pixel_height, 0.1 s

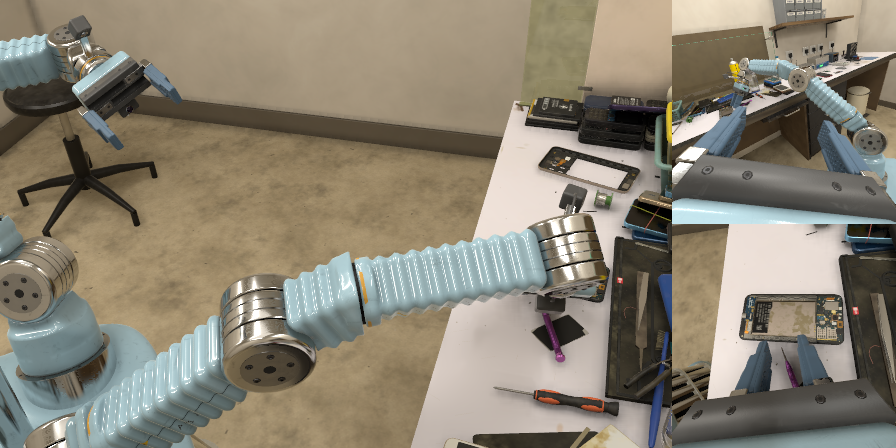R 231 669 697, 13 77 62, 98 0 -20, 36. L -303 492 891, 62 10 -78, -76 33 -56, 94. Camera 695, -4 62 78, 100 6 0

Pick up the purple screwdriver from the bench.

R545285025500500500500 L142114203500500500500
